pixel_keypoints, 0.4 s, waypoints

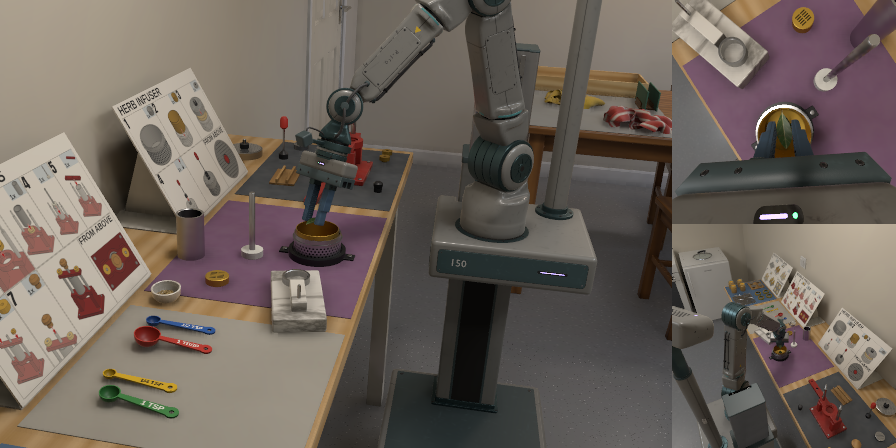R -44 -14 1480, -27 96 11, -77 -28 57, 21. Base. Camera 651, 4 -92 -39

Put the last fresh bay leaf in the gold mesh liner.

R492436512483526513469518510 B500500500
